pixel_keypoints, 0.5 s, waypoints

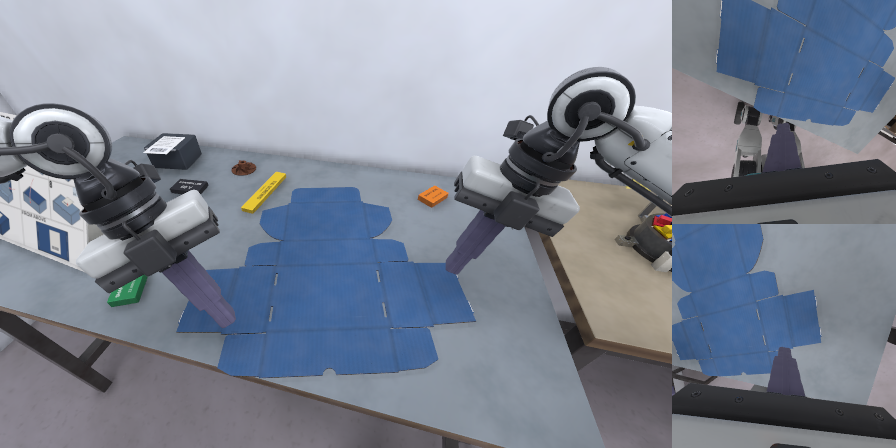R 191 63 454, -23 71 67, 93 37 -8, 0. L -156 126 393, 35 78 52, 85 -50 19, 0. Base. Head 0 42. Camera 1291, 0 -74 -67

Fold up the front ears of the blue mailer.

R644580551612646542624646546 L329602631366666643354668651 B500500500
